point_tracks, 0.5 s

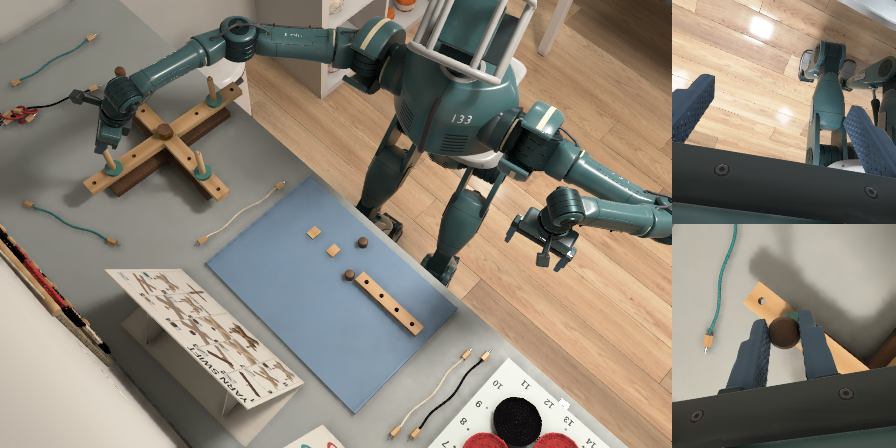R -560 -192 1613, -50 41 76, -5 -89 45, 25. L 432 59 1483, -3 44 90, -82 -52 23, 110. Base. Camera 2370, 3 -45 -89
0: (111.9, 115.5, 1.522)
1: (98.4, 150.4, 1.603)
2: (100.4, 134.5, 1.623)
10: (549.9, 226.4, 1.375)
11: (506.6, 234.6, 1.498)
12: (559.5, 266.2, 1.468)
base: (0.000, 0.000, 0.000)

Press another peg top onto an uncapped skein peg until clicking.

0: (111.1, 119.2, 1.517)
1: (98.3, 150.6, 1.604)
2: (99.7, 138.0, 1.618)
10: (549.9, 226.5, 1.376)
11: (506.6, 234.7, 1.498)
12: (559.5, 266.3, 1.468)
